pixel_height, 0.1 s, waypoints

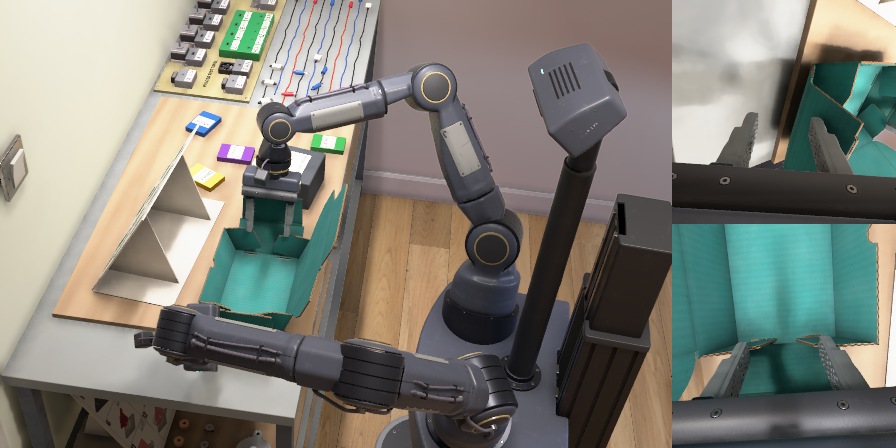R -69 1236 1365, -4 96 -28, -99 -1 14, 66. L -143 1246 1067, 19 78 59, -2 -60 80, 48. Base. Camera 1330, 4 67 75, 100 -6 0

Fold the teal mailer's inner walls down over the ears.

R268228088501501501500 L223330080510506504500 B500500500
